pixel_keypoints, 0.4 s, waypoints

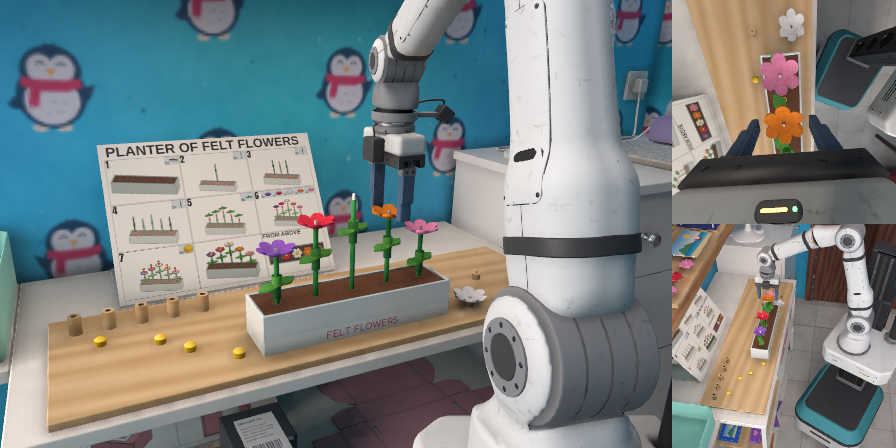R 86 -27 891, -2 95 31, 44 29 -85, 70. Base. Camera 454, 1 -95 -31

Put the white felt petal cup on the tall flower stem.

R583342506564443510593465502 B500500500
